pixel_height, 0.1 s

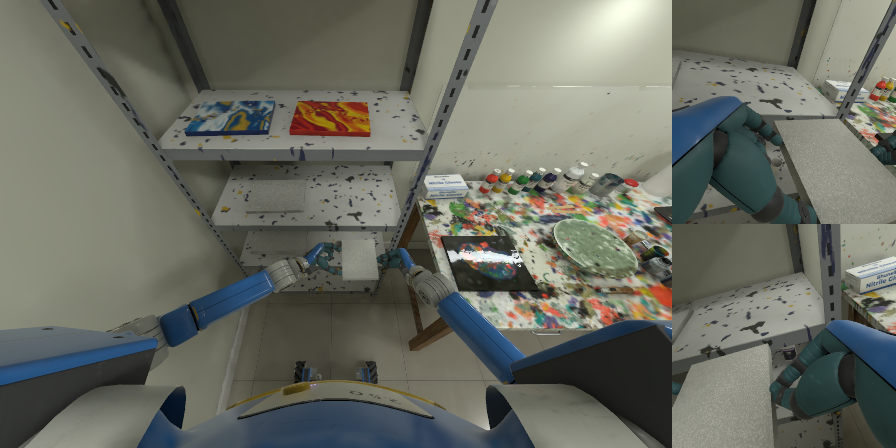R 154 684 376, -74 61 28, 42 10 90, 0, tips 10 47 122, 17 52 126, 7 45 63. L 15 686 376, 82 57 0, 1 0 -100, 51, tips 10 -3 124, 12 -93 125, 7 -44 70. Base. Head 0 52. Camera 851, 0 79 61, 100 -1 0

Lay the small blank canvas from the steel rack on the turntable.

R378259168501499502500t507514494i504478490m500500500 L342259168500501499501t505501501i503501501m500500501 B501478500 E499500
